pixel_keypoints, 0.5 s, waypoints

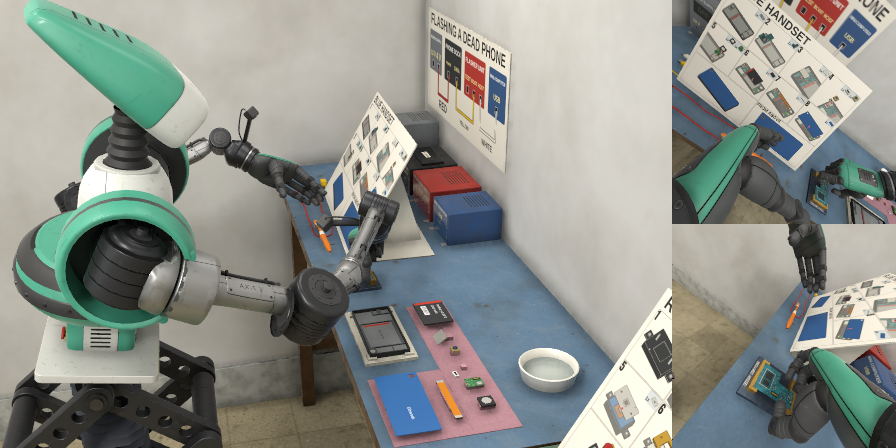R 51 107 1728, 3 91 42, -19 -41 89, 19, tips 17 23 106, 17 71 108, 7 43 74, -10 40 66, -21 39 60. L -74 -68 1838, 54 67 -50, -70 3 -71, 96, tips 15 12 123, 21 -106 124, 4 -106 125, -13 -107 122, -28 -104 102. Base. Camera 842, -4 -91 -42

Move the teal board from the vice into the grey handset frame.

R521505503526588505522578501t499500499i500500500m500500500r500500499l500499500 L438402500446453500484453500t500500500m500500500 B500500499
